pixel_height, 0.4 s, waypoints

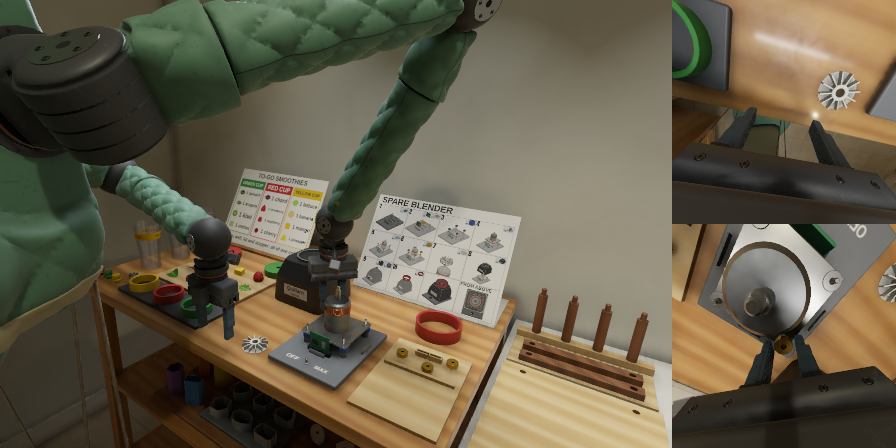R 5 455 853, 0 100 0, -96 0 -26, 30. L -252 476 767, 1 100 0, 84 -1 -53, 74. Base. Camera 524, 1 28 96, 100 -3 0

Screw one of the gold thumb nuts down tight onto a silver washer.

R330302070499400499500 L214326048 B500500500
